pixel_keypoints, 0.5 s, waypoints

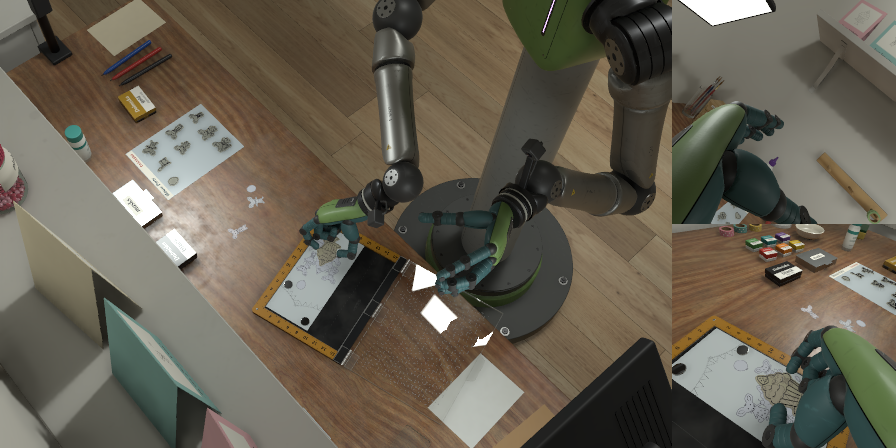R -18 57 1607, -18 81 56, -94 -31 14, 22, tips 17 21 107, 17 71 108, 6 44 67, -10 42 61, -21 41 55. L 148 34 1246, -99 16 -6, -16 -75 64, 96, tips 15 12 123, 21 -106 124, 4 -106 125, -13 -107 122, -28 -104 102. Camera 1479, 2 -48 -88

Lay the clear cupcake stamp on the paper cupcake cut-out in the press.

R498475511496555510479546510t500501499i501496499m500500499r500500500l500500500 L675513500
